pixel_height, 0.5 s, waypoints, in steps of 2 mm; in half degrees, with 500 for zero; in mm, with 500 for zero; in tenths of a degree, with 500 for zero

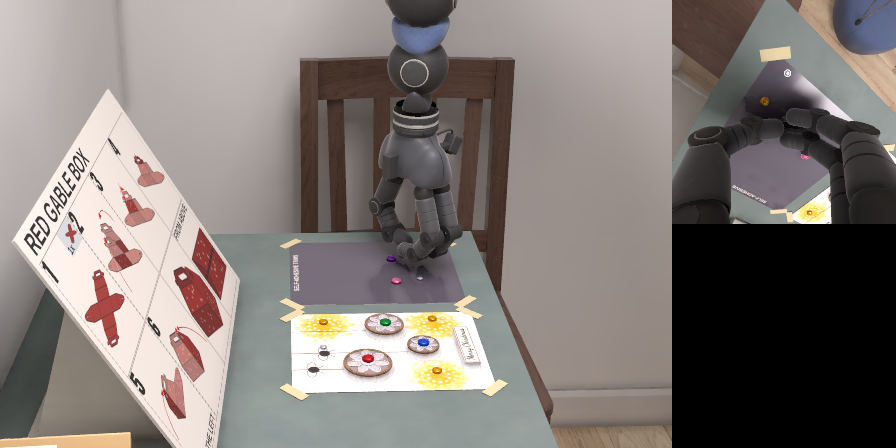R 108 612 1236, 0 100 0, 62 0 -79, 0, tips 0 -12 158, 15 11 160, -15 6 158. Base. Camera 1426, 0 42 91, 100 -1 0

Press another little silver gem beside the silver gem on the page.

R407248411500500500500t500503498i500495497m500500500
